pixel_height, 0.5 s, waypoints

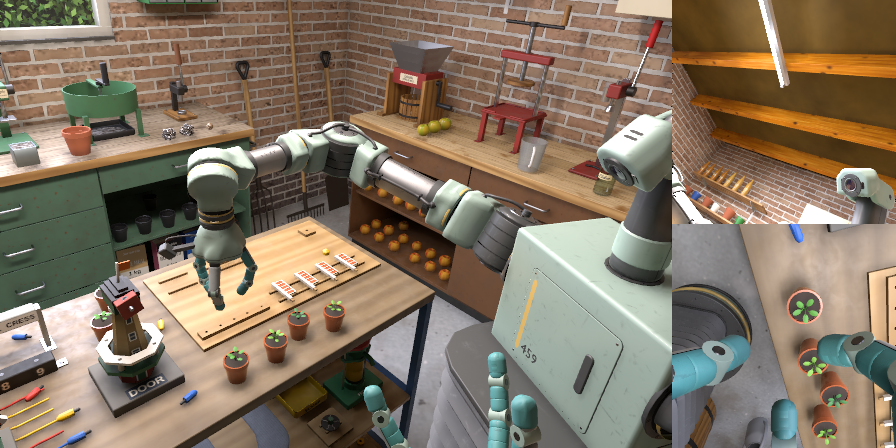R -183 554 731, 2 100 -1, 2 1 100, 49, tips 0 -32 146, 28 16 146, -28 16 147. L 134 338 314, -20 -82 53, 29 -57 -77, 142, tips 0 82 147, 71 -41 147, -71 -41 147. Base. Camera 813, 2 48 88, 100 -5 0

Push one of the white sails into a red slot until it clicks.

R248284183502599500500t500500500i500500500m500500500 L461389475500500500500 B500500500
